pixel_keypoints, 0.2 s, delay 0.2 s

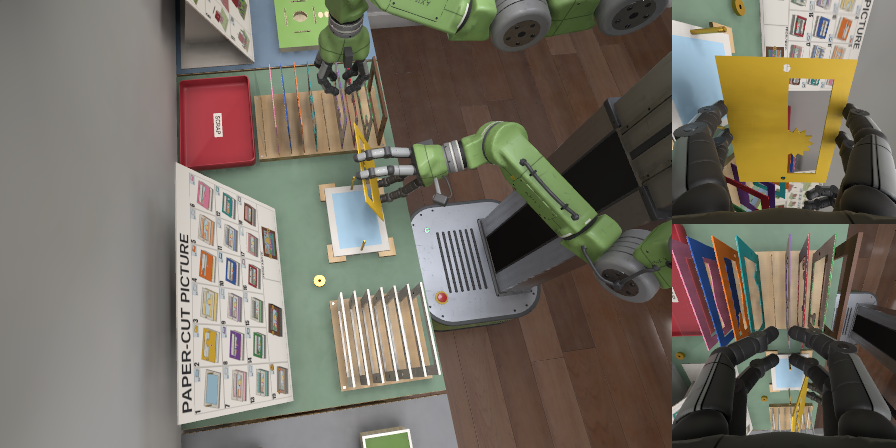R 10 -294 888, -4 35 94, 99 -12 9, 10, tips 18 -13 146, 18 13 147, -18 14 146, -18 -14 146. L 73 -89 867, -93 24 28, -34 -27 -90, 125, tips 18 72 147, 18 -69 147, -18 -69 147, -18 71 146. Base. Camera 941, 5 -34 -94

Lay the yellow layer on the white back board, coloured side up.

R475207552471272546480271545t500512495i500483492m500483492r500517492 L586416459514436514549460481t500483504i500530504m500530505r500466505 B500500500
